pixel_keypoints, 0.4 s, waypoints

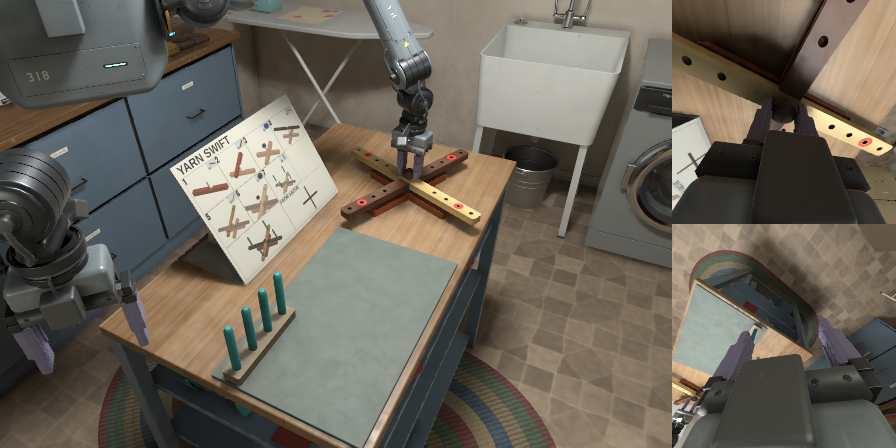R -281 140 586, 3 79 61, -94 23 -26, 94. L 196 -139 1347, 3 79 61, 83 33 -46, 34. Base. Camera 789, -3 -79 -61

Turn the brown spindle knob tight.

R222564500 L575361500584426498561416502 B500500500
